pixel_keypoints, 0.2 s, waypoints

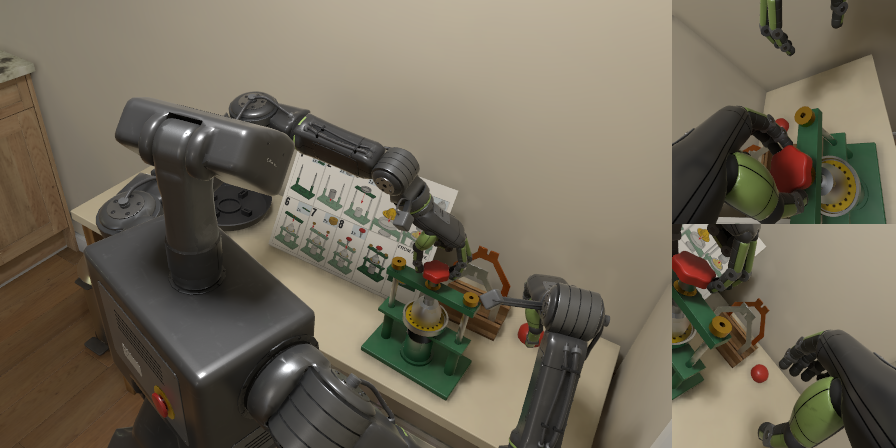R 330 165 962, 5 66 75, 22 -74 63, 62, tips 15 8 124, 21 85 125, 4 85 125, -13 86 122, -28 88 109. L 190 85 1068, -7 78 62, -99 -12 4, 46, tips 16 -16 124, 24 -77 125, 7 -77 125, -10 -42 56, -22 -41 51. Base. Camera 977, 7 -78 -62

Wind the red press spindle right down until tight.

R708581500692676498692611502t500500500i500500500m500500500r500499500 L611490502587558507612571494t500481497i499508499m500508498r499499499l500499500 B500500500
